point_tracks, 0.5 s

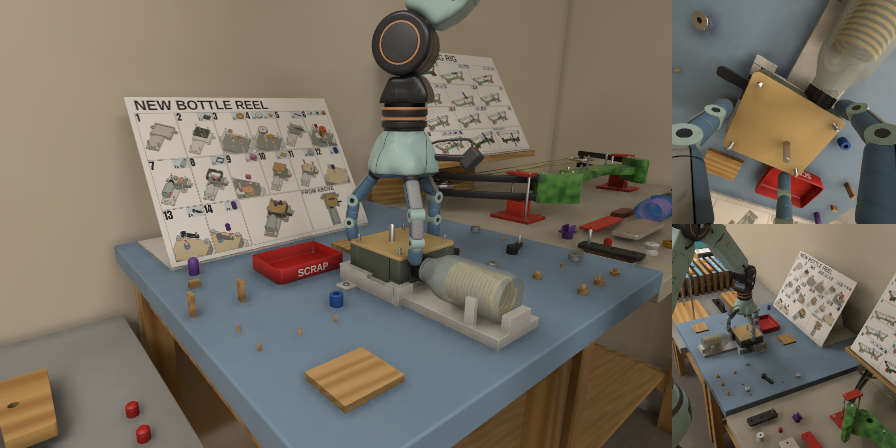R 90 19 602, 1 96 27, -80 17 -58, 124, tips 0 -71 147, 60 35 147, -60 35 146. Base. Camera 243, -1 -97 -26
0: (401.9, 150.9, 0.569)
1: (432.7, 227.7, 0.643)
2: (359.9, 246.7, 0.560)
3: (0.000, -0.071, 0.147)
4: (0.060, 0.035, 0.147)
5: (-0.060, 0.035, 0.146)
base: (0.000, 0.000, 0.000)

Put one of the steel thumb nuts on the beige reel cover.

0: (402.5, 131.8, 0.563)
1: (428.8, 212.7, 0.631)
2: (366.2, 227.0, 0.559)
3: (0.000, -0.059, 0.147)
4: (0.051, 0.030, 0.147)
5: (-0.051, 0.030, 0.147)
